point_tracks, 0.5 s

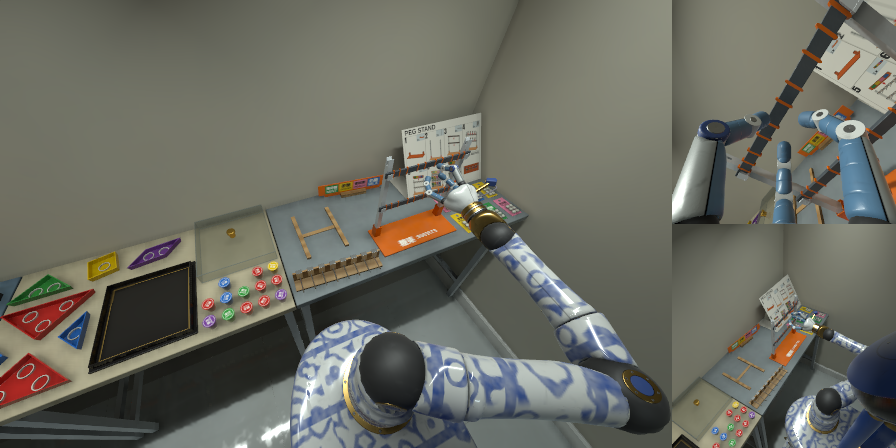R 313 -152 745, -37 -74 56, -4 62 78, 38, tips 0 -27 146, 24 14 146, -24 14 146. Base. Head -22 48. Camera 738, 0 -67 -74
0: (462.2, 200.4, 0.678)
1: (439.9, 166.1, 0.722)
2: (432.9, 180.8, 0.768)
3: (0.000, -0.027, 0.146)
4: (0.024, 0.014, 0.146)
5: (-0.024, 0.014, 0.146)
base: (0.000, 0.000, 0.000)
head: (-0.384, 0.839)

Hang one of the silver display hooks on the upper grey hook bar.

0: (462.0, 197.6, 0.642)
1: (441.0, 171.1, 0.725)
2: (435.2, 185.9, 0.752)
3: (0.000, -0.021, 0.146)
4: (0.019, 0.011, 0.145)
5: (-0.019, 0.011, 0.145)
